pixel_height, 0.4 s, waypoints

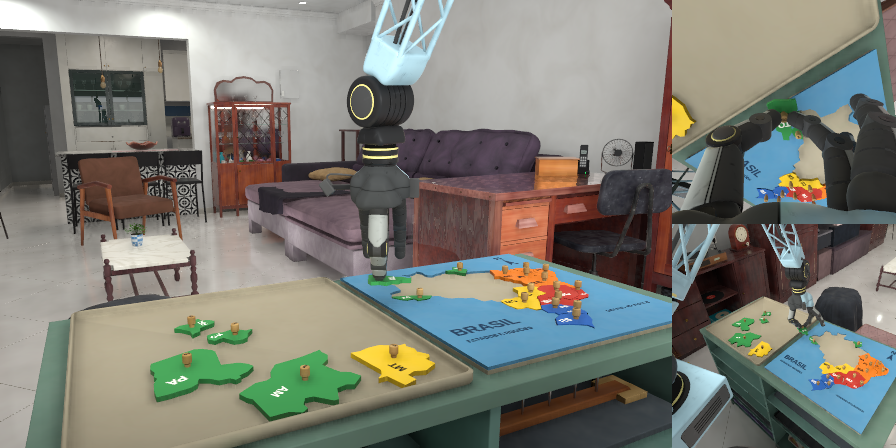R 75 243 889, 1 100 5, 16 -5 99, 6, tips 0 -16 175, 30 95 176, 0 14 177, -30 96 176. Base. Camera 326, 0 19 98, 100 1 0

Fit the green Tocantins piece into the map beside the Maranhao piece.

R403261084500465500494t500510496i500500500m500486494r500500500 B500500500
